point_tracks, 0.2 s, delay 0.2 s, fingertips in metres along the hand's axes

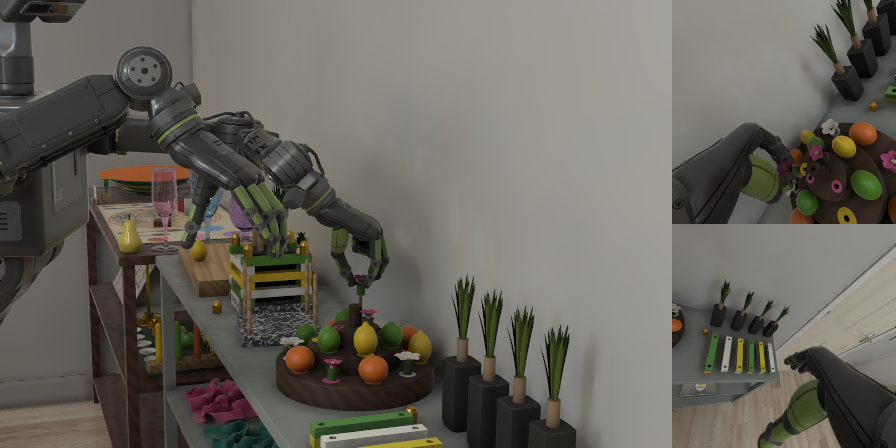R -125 22 1233, -1 98 20, 97 5 -24, 96, tips 15 -12 123, 21 106 124, 4 106 125, -13 107 122, -28 104 102. L 41 90 1665, 8 95 30, -99 6 10, 10, tips 14 -32 124, 23 -55 125, 6 -59 125, -10 -43 56, -22 -42 51. Base. Camera 580, 1 -98 -19
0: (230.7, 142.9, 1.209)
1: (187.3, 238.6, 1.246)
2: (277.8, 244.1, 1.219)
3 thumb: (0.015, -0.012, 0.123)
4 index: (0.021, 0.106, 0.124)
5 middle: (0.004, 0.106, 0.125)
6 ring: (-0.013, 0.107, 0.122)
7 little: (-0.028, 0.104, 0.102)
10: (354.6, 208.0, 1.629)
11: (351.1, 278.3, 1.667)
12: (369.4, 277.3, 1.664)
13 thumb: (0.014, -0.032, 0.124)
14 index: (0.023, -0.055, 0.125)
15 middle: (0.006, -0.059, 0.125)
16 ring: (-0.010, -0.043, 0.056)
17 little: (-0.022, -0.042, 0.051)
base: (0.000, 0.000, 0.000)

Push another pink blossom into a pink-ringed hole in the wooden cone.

0: (230.7, 143.0, 1.209)
1: (187.4, 238.7, 1.246)
2: (277.8, 244.2, 1.219)
10: (354.6, 209.3, 1.630)
11: (354.2, 279.3, 1.668)
12: (366.3, 278.7, 1.666)
13 thumb: (0.015, -0.040, 0.122)
14 index: (0.023, -0.052, 0.124)
15 middle: (0.005, -0.053, 0.123)
17 little: (-0.021, -0.041, 0.052)
